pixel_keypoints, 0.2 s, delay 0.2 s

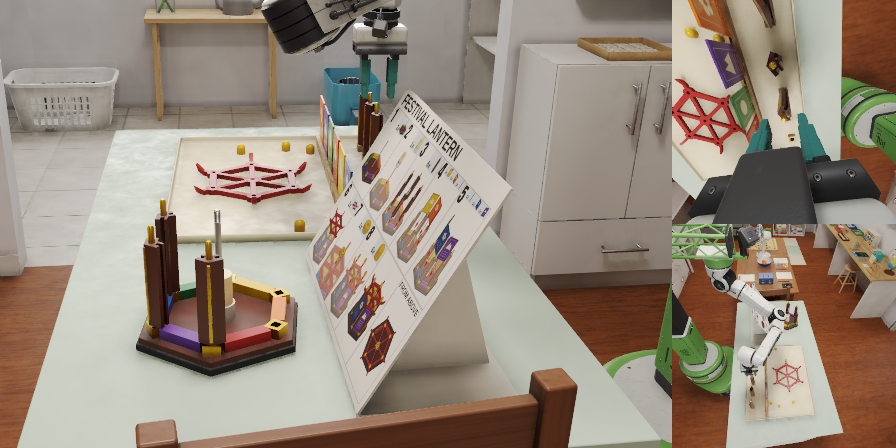R 79 -252 1577, -3 92 39, 99 -2 12, 39. Base. Camera 557, 2 -92 -39

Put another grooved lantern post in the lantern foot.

R542233509525328509554326509 B500500500
